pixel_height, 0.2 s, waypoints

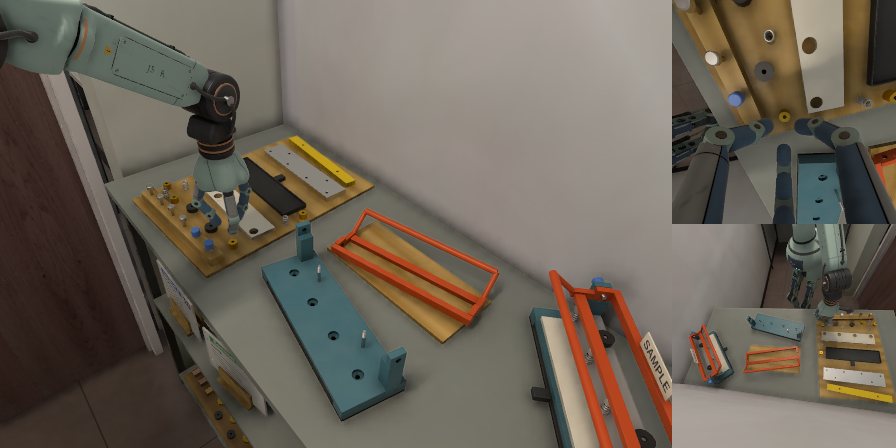R -190 539 671, 0 100 0, 100 0 -8, 29, tips 0 -23 147, 19 11 146, -19 11 146. Base. Camera 614, 2 63 78, 100 -3 0

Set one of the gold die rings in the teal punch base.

R229225061500501500501t500500500i501500500m499500500 B500500500
